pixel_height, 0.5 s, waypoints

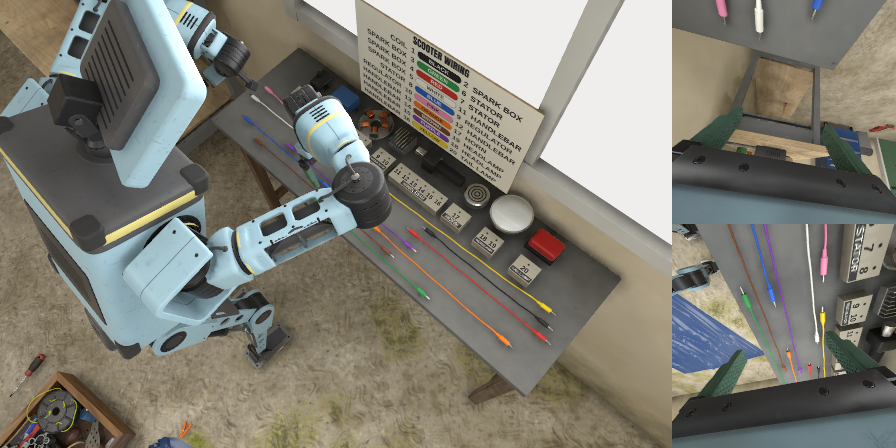R -112 1061 635, 21 95 -21, 71 0 71, 110. L -441 1053 958, -46 77 45, -70 0 -72, 110. Base. Camera 1189, -9 91 41, 100 10 0

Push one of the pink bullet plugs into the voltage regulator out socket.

R333159117501500501427 L230075115500500500434 B500500500
